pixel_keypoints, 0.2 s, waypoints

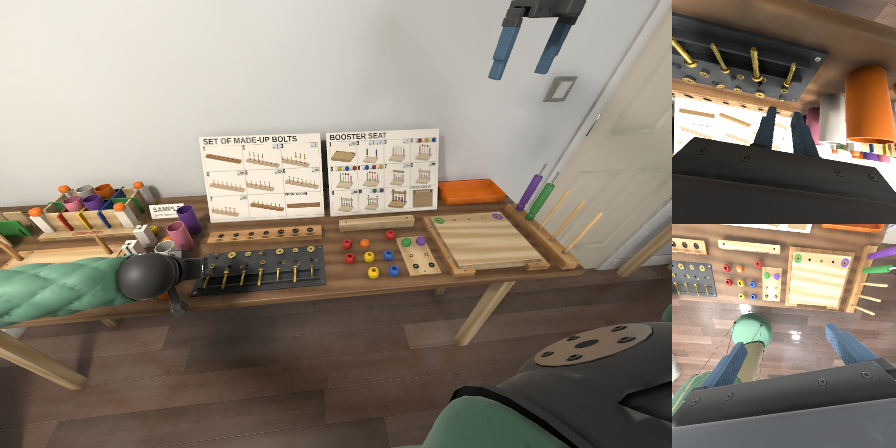R 334 -280 463, 0 75 66, 92 -26 30, 110. L -369 112 686, -8 8 99, -99 5 -9, 22. Base. Camera 620, 0 -75 -66

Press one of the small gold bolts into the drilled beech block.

R721138501 L343583535358574529373572529 B500500500
